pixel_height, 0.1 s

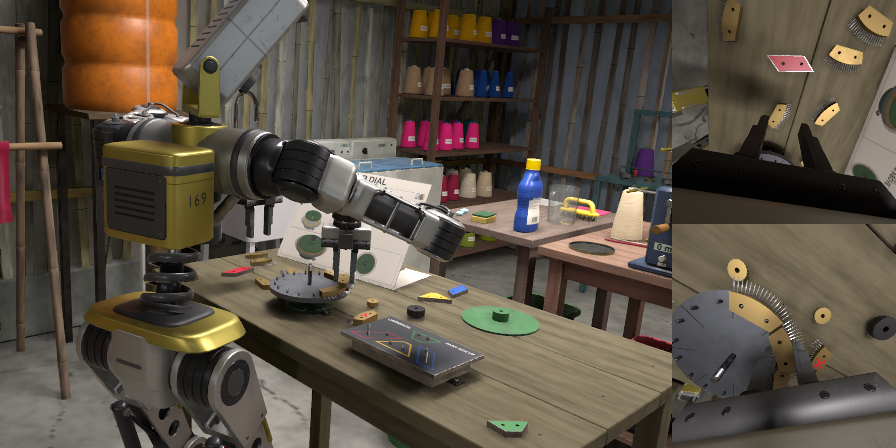R 44 457 1444, 0 100 0, 100 0 -5, 25. L -173 401 1608, 0 100 0, 74 0 68, 42. Base. Camera 534, 1 22 97, 100 -6 0

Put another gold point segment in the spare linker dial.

R343276077500500500475 L258231132 B500500500
